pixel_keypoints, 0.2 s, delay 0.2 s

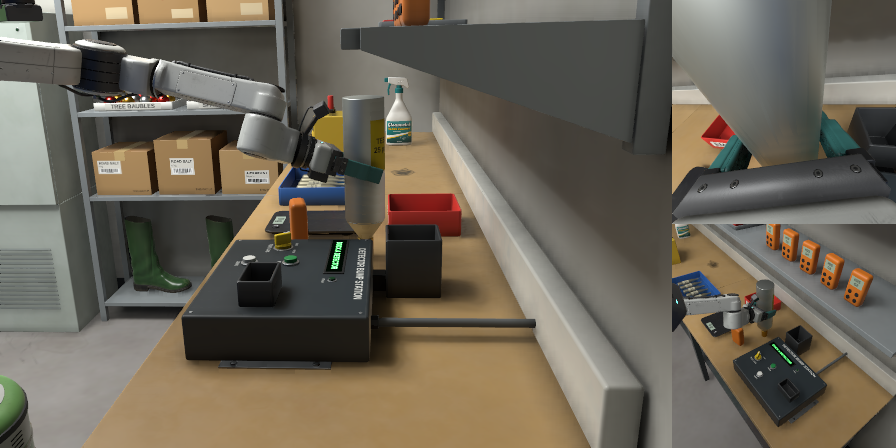R 66 -105 1230, 93 25 26, 19 27 -94, 82. Camera 434, -3 -96 -29

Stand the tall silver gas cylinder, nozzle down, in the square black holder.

R473390499525408495537421502
